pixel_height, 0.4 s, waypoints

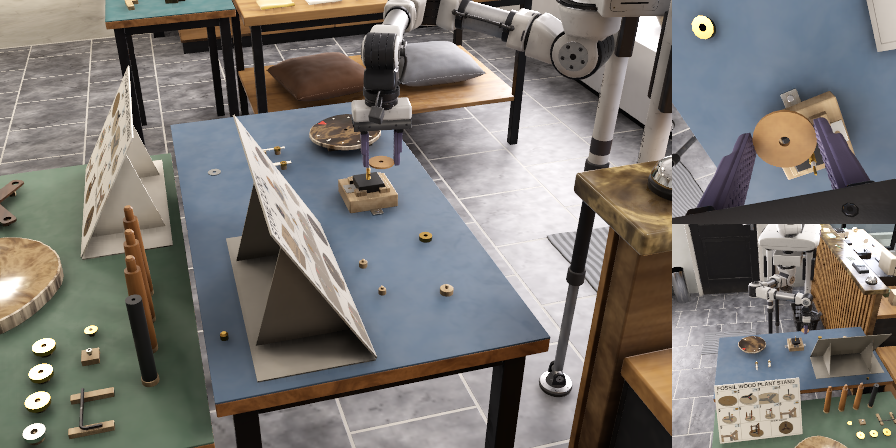R 70 707 1373, 0 100 0, -100 0 -7, 51. Base. Camera 834, -2 53 85, 100 3 0

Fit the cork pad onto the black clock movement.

R365142126501480499488 B500500500
